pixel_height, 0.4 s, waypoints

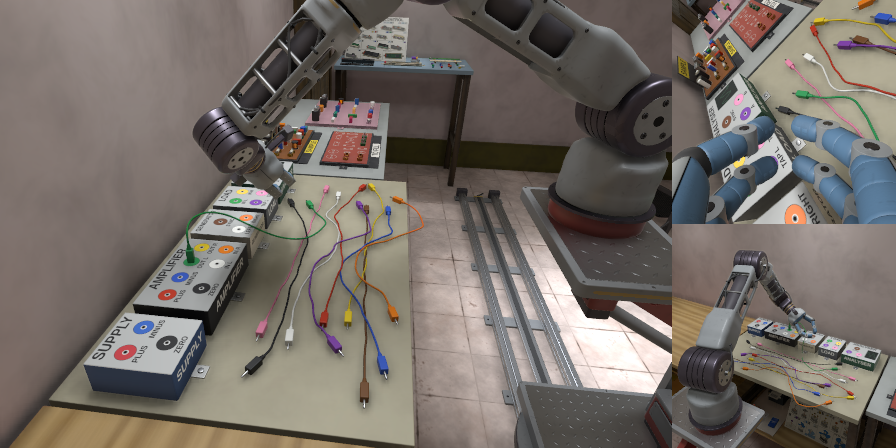R -120 370 848, 18 58 80, 67 52 -53, 12, tips 18 -14 146, 18 14 146, -18 14 147, -18 -13 146. Base. Camera 514, 1 49 87, 100 -2 0

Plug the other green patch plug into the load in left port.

R293171126516460468501t500500500i500500500m500500500r500500500 B500500500
